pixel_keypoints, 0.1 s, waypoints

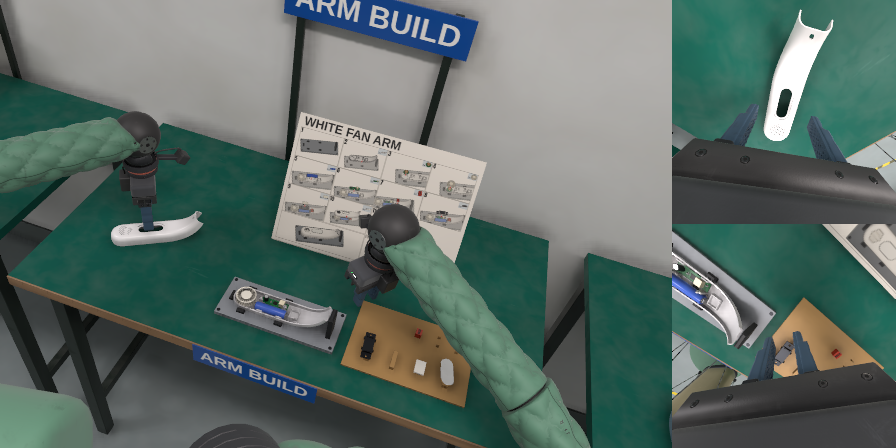R 59 142 1115, -19 64 75, 82 -31 47, 26. L -413 -26 1236, -13 71 69, 26 70 -67, 70. Base. Camera 964, 13 -71 -69

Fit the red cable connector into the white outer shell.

R575562507553628500566608506 L306418500313500502313462498 B500500500
